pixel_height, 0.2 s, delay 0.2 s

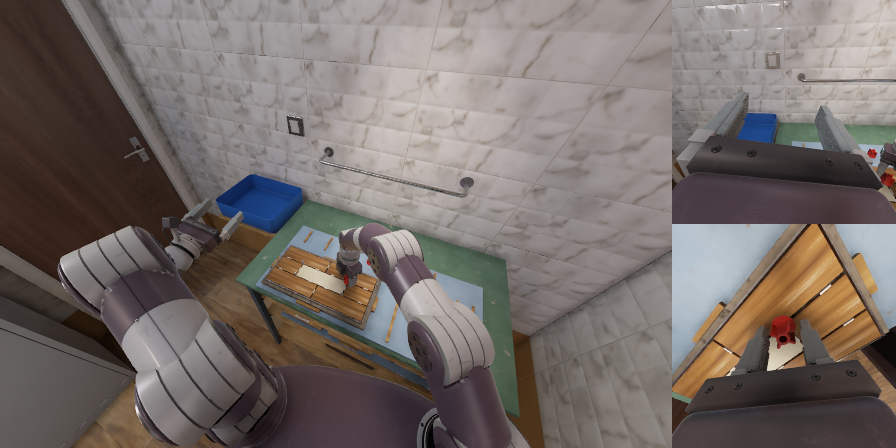R 48 752 471, 0 100 0, 53 0 -85, 45. L -326 426 491, 34 -7 94, 92 21 -32, 94. Base. Camera 826, 0 70 72, 100 0 0

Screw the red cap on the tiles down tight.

R347277074500479500500 L222210400500500500500 B500500500
